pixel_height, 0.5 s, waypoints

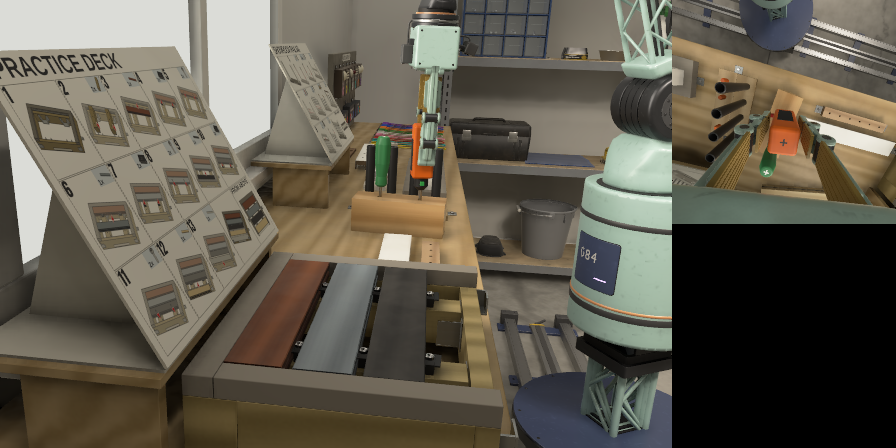R 186 215 1285, -1 100 0, -1 0 -100, 55. Base. Camera 388, 1 28 96, 100 -3 0

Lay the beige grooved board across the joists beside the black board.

R423101270500495500500 B500500500
